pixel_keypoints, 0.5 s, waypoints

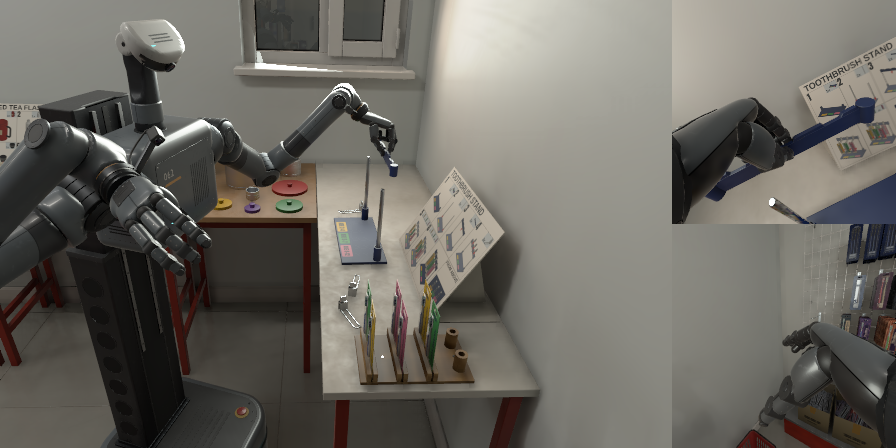R -191 24 648, 73 65 22, 22 8 -97, 96, tips 17 -13 122, 29 106 123, 6 107 125, -18 107 121. L 160 -234 1503, 17 95 26, -98 18 1, 0, tips 16 -38 123, 24 -54 125, 6 -53 125, -13 -42 57. Base. Camera 772, 3 -88 -47

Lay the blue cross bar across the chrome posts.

R292439501366518501360533501 L536336441537396442546395442t505466481i498521490m500519489r500501500 B500500500
